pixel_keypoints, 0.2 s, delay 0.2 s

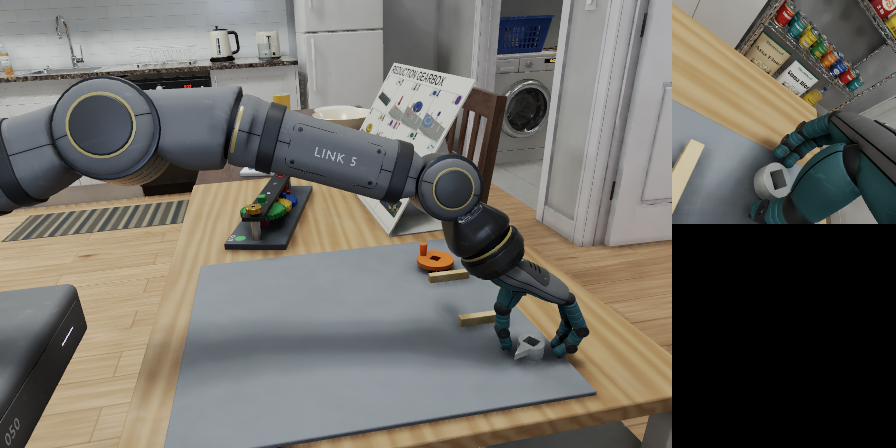R 222 134 544, 5 92 39, 98 4 -21, 42, tips 12 12 105, 20 66 105, 6 66 105. Base. Camera 363, -4 -92 -39

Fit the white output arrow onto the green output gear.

R707533499669672498719678501t500505500i500495500m499495500
